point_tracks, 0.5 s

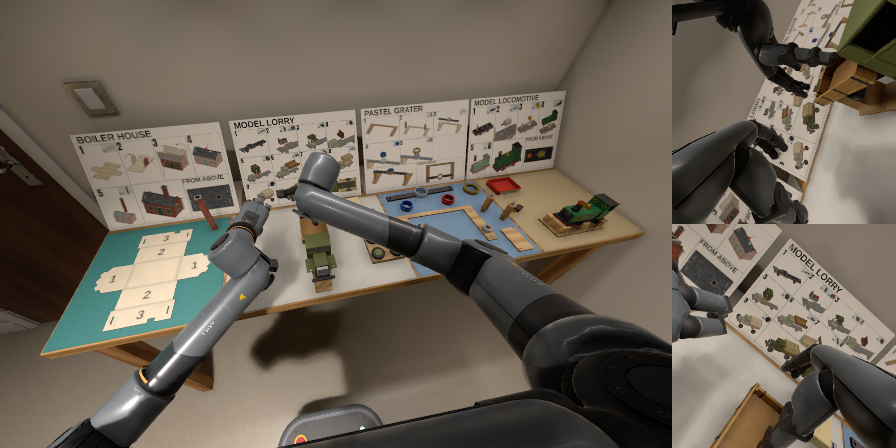R -73 -49 710, 1 67 74, -25 -72 65, 94, tips 17 -9 123, 28 100 125, 6 102 125, -13 40 66. L -228 -5 679, -38 14 92, -31 91 -26, 73, tips 17 -2 123, 28 -92 125, 6 -92 125, -13 -40 67. Base. Camera 608, 0 -67 -74
0: (306.4, 173.2, 0.620)
1: (314.0, 220.1, 0.673)
2: (307.0, 194.2, 0.746)
3: (0.017, -0.009, 0.123)
4: (0.028, 0.100, 0.125)
5: (0.006, 0.102, 0.125)
6: (-0.013, 0.040, 0.066)
10: (258.2, 214.1, 0.570)
11: (248.0, 236.6, 0.667)
12: (261.1, 206.7, 0.692)
13: (0.017, -0.002, 0.123)
14: (0.028, -0.092, 0.125)
15: (0.006, -0.092, 0.125)
16: (-0.013, -0.040, 0.067)
base: (0.000, 0.000, 0.000)

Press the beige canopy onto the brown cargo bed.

0: (315.0, 167.0, 0.612)
1: (330.7, 209.7, 0.683)
2: (310.6, 185.9, 0.739)
4: (0.028, 0.102, 0.125)
5: (0.006, 0.103, 0.125)
10: (258.6, 213.5, 0.570)
11: (248.4, 236.1, 0.667)
12: (261.4, 206.1, 0.692)
13: (0.017, -0.001, 0.123)
15: (0.006, -0.091, 0.125)
